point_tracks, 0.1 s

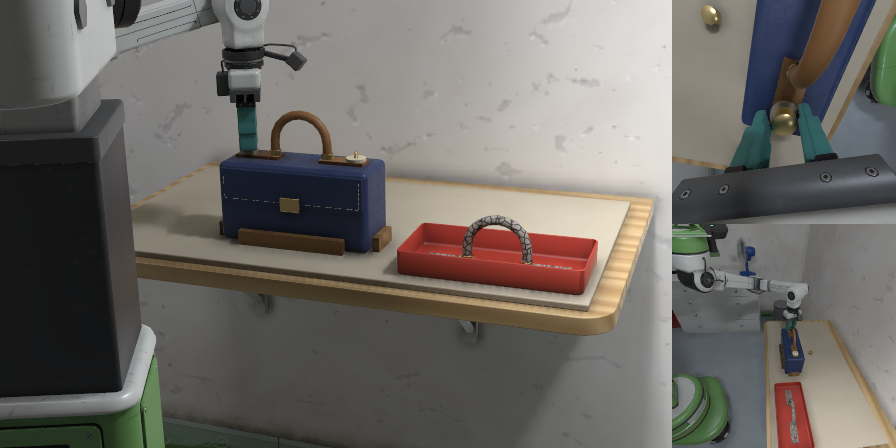R -145 -139 1733, 3 95 32, 6 32 -95, 33. Base. Camera 595, -3 -95 -32
0: (243.4, 67.0, 1.695)
1: (247.8, 135.2, 1.758)
2: (247.1, 142.9, 1.708)
base: (0.000, 0.000, 0.000)

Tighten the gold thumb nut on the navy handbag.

0: (243.4, 67.1, 1.694)
1: (247.2, 137.6, 1.742)
2: (247.6, 140.5, 1.723)
